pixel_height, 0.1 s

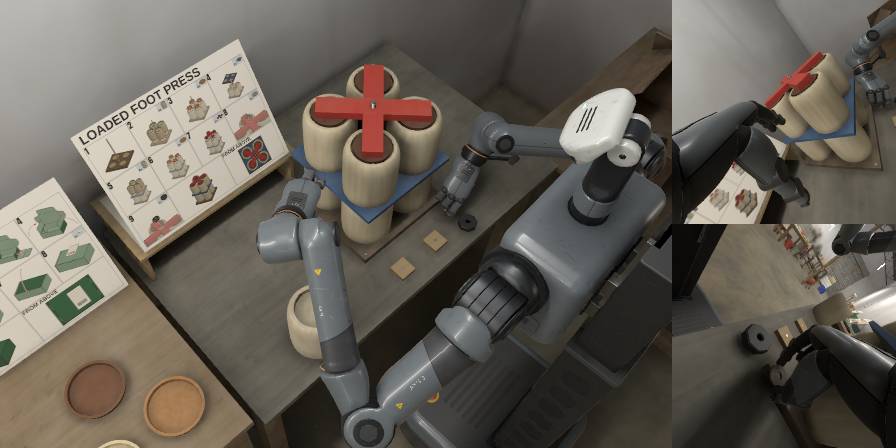R 286 1369 926, -25 96 7, -45 -6 -89, 17, tips 16 21 123, 25 66 124, 6 44 67, -13 41 59. L -49 1081 720, 2 94 35, -19 35 -92, 96, tips 17 13 122, 29 -106 123, 6 -107 124, -13 -40 66. Base. Camera 1399, 0 84 53, 100 0 0

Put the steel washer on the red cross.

R448202036500500500485t501505499i500495499m500500500r500500500 L309208317t500500500i500500500m500500500r500500500
